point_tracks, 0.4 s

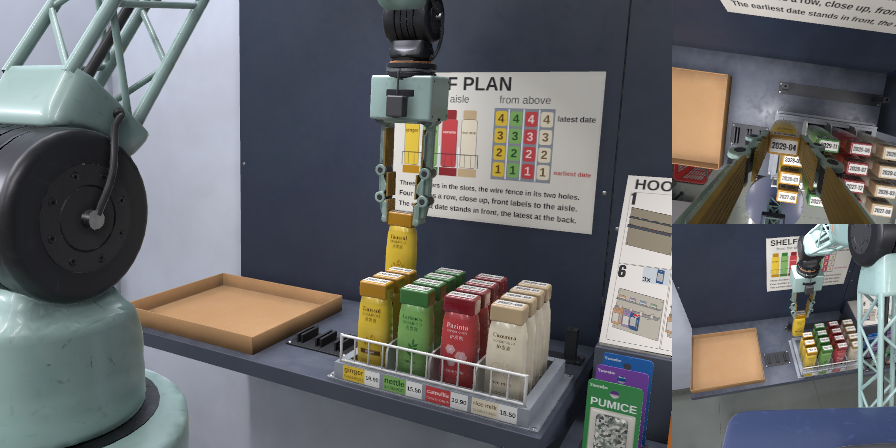R 125 -26 1220, -3 98 19, 85 12 -51, 49. Base. Camera 453, 2 -98 -18
0: (406.3, 143.2, 1.198)
1: (386.2, 206.7, 1.238)
2: (419.9, 210.9, 1.203)
base: (0.000, 0.000, 0.000)

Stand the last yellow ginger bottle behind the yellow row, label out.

0: (418.5, 143.8, 1.182)
1: (400.0, 208.6, 1.219)
2: (431.7, 212.1, 1.187)
